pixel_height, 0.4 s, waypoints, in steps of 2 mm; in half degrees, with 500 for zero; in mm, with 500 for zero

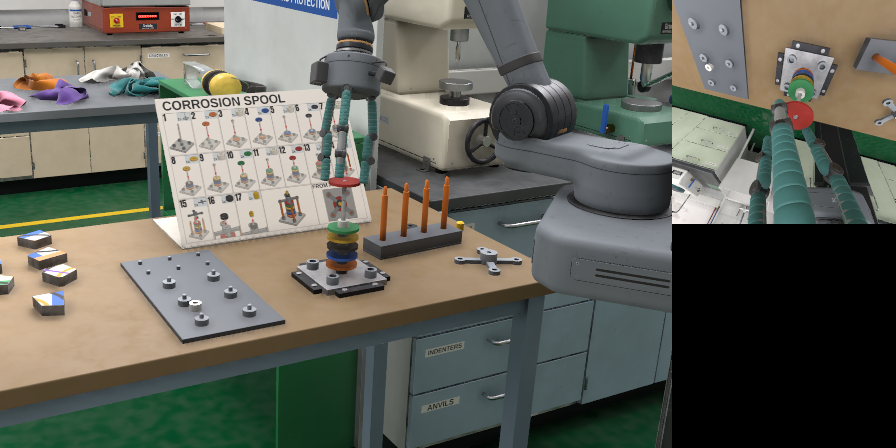R 25 400 1443, -6 92 -38, 16 38 91, 62. Camera 1401, 1 32 95, 100 -3 0

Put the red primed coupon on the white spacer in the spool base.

R341201475500500500498
